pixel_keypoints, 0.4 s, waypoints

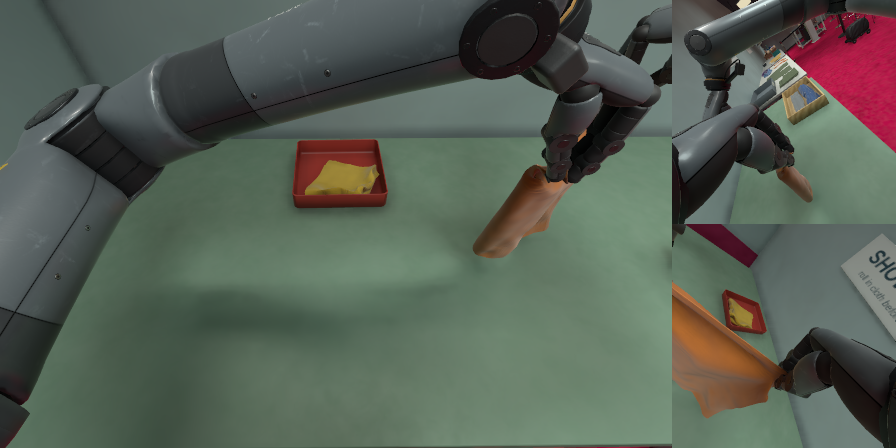R 404 -184 436, 7 48 87, -71 -59 38, 0, tips 16 40 124, 24 51 125, 6 49 126, -13 48 121. L 236 -58 320, 18 65 74, -98 21 6, 0, tips 16 -39 125, 24 -52 125, 6 -50 126, -13 -48 121. Base. Head 0 49. Camera 534, 0 -66 -75

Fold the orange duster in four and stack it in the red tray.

R849156513780305506766295507t503522491i499486494m500492496r499500500 L740216541688405530705395536t503477491i499511496m500509496r500500500 B500500500
